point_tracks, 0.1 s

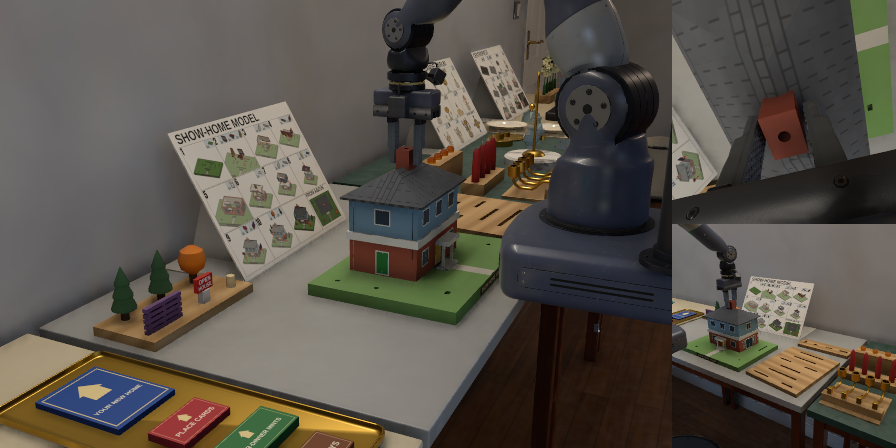R 126 -121 1336, 1 95 30, 88 13 -46, 35. Base. Camera 509, -1 -95 -30
0: (406.0, 88.7, 1.301)
1: (391.1, 154.5, 1.349)
2: (419.0, 157.2, 1.324)
base: (0.000, 0.000, 0.000)

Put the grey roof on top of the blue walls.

0: (406.2, 88.9, 1.301)
1: (390.8, 154.6, 1.350)
2: (419.9, 157.4, 1.324)
